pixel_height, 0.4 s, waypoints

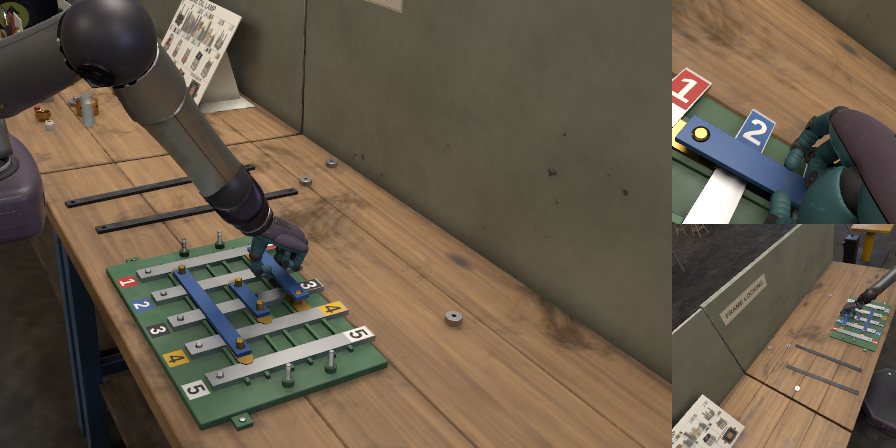R -71 665 1118, -8 99 9, 86 2 52, 10, tips 17 30 107, 18 65 107, 6 45 63, -10 43 56, -22 42 51. Base. Camera 702, 2 45 89, 100 -5 0

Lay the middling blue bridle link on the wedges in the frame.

R275276029500500500490t501518491i503484491m500500500r500499501l501500501
